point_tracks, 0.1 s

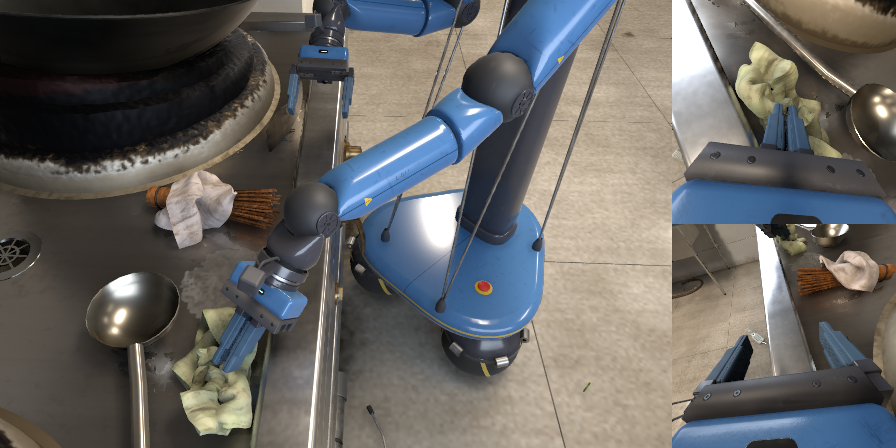R -34 -224 977, -11 96 -24, -99 -9 9, 94. L -141 176 664, -50 86 11, -78 -50 37, 8. Camera 1379, 0 -70 -71
0: (324.2, 52.3, 1.006)
1: (346.6, 109.1, 0.972)
2: (288.2, 105.1, 0.982)
10: (272.4, 279.9, 0.651)
11: (220.6, 350.9, 0.669)
12: (235.3, 363.5, 0.659)

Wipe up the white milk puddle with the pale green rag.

0: (324.1, 52.6, 1.006)
1: (346.5, 109.5, 0.972)
2: (288.1, 105.5, 0.982)
10: (273.8, 285.2, 0.649)
11: (222.7, 356.4, 0.669)
12: (235.9, 368.0, 0.659)
